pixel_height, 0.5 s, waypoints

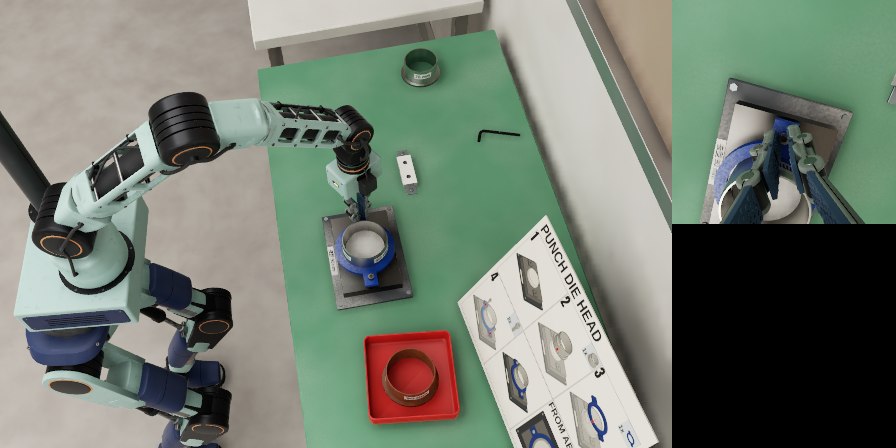R -62 1381 891, 0 100 0, 77 0 64, 10. Base. Camera 1446, -7 85 53, 100 8 0

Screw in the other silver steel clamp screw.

R357211065500572500490
